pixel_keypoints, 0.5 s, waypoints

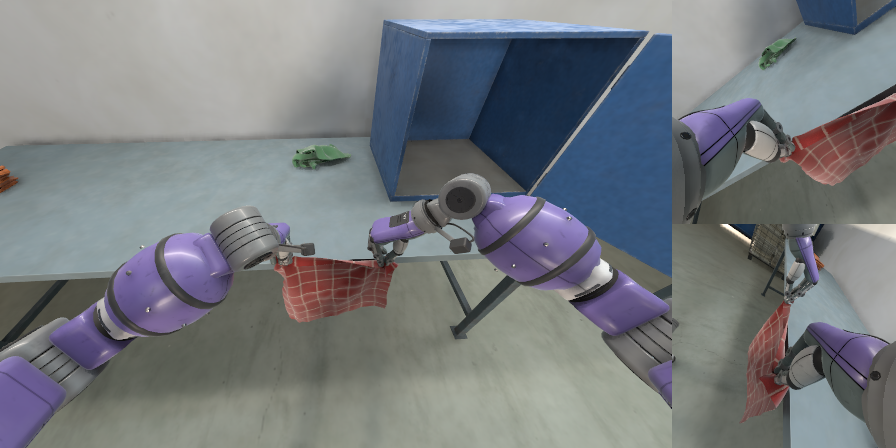R 108 83 516, 0 71 70, -97 -18 18, 0, tips 15 39 125, 21 50 125, 5 49 126, -13 47 122. L -116 84 516, 1 71 70, 10 70 -71, 0, tips 15 -46 124, 23 -48 125, 4 -50 127, -13 -47 122. Base. Head 0 45. Camera 1306, 0 -71 -71

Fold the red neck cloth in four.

R556497501t507545472i496473485m500487492r500500500 L440497501449558500449547500t502482492i496511495m500509496r500500500 B492582513
